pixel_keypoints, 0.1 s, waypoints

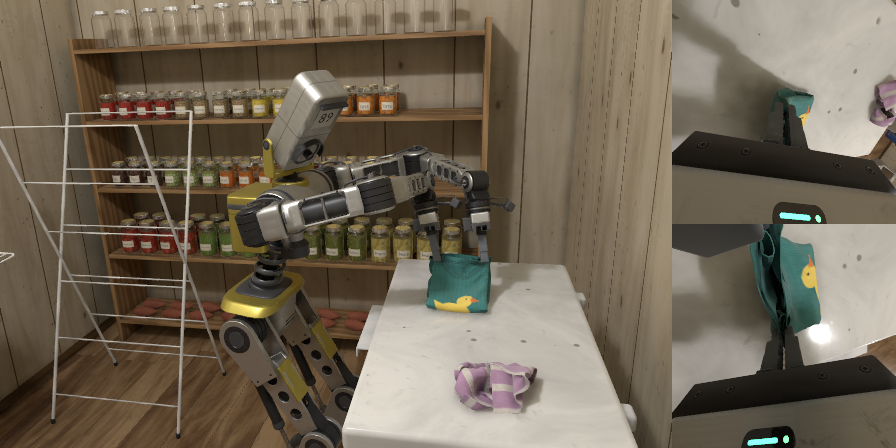R 277 90 1586, 19 98 -6, -23 -1 -97, 5. L 401 92 1560, 11 99 -7, -22 -4 -98, 5. Base. Camera 1535, -4 -95 -30

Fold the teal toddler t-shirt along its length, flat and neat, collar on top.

R591486516599547521600549526 L641486524647550523646550527 B500500500
